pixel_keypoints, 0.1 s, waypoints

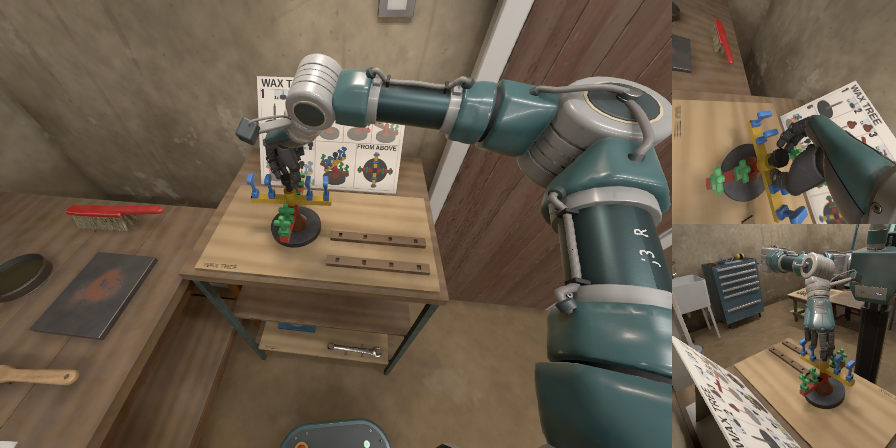R -103 -100 535, 1 66 75, -64 -57 51, 33, tips 15 23 124, 24 71 126, 6 71 125, -10 40 64, -21 39 57. Camera 1375, 0 -66 -75

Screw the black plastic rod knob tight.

R441348500459432516443424486t500504500i499492500m500495500r500500502l500500502
